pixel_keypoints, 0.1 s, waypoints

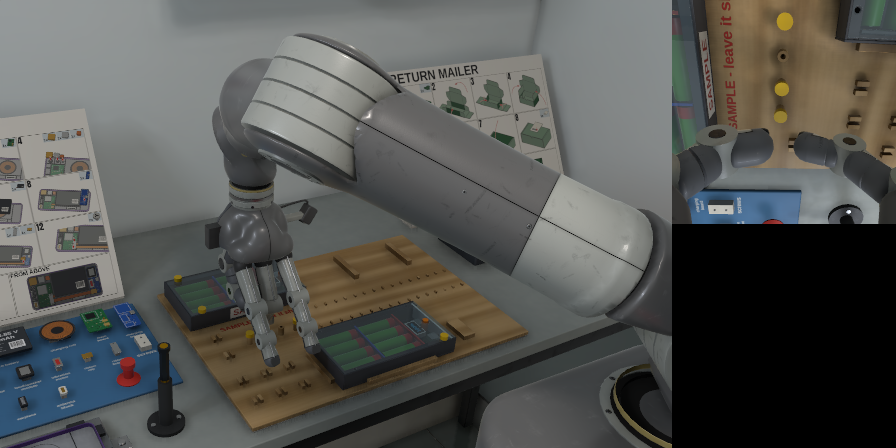R -122 126 1140, -5 89 45, 52 41 -75, 14, tips 0 -20 158, 30 124 157, 0 17 160, -30 125 157. Camera 720, 7 -88 -47

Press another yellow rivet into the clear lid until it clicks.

R416519500410623499419638502t500500499i500499500m500500500r500500500
